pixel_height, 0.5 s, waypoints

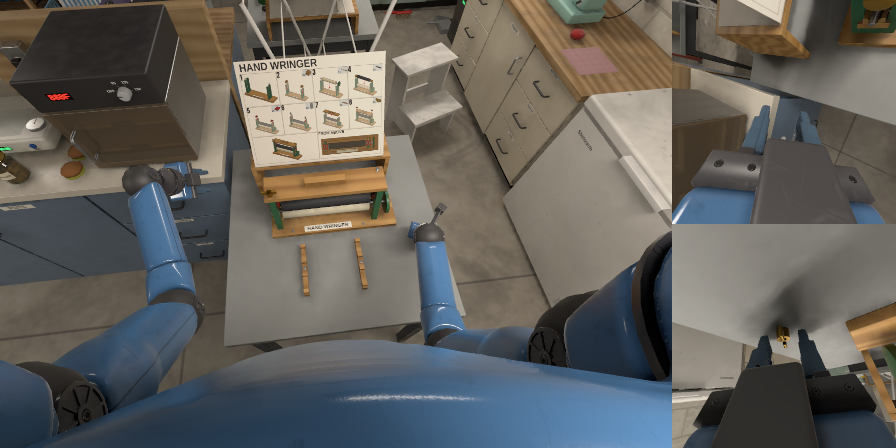R 288 907 460, 19 84 51, -93 0 36, 40. L -390 726 532, 18 79 59, 15 57 -81, 39. Base. Head -7 62. Camera 930, 0 88 47, 100 0 0

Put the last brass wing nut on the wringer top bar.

R421230023500500500471 B500500500
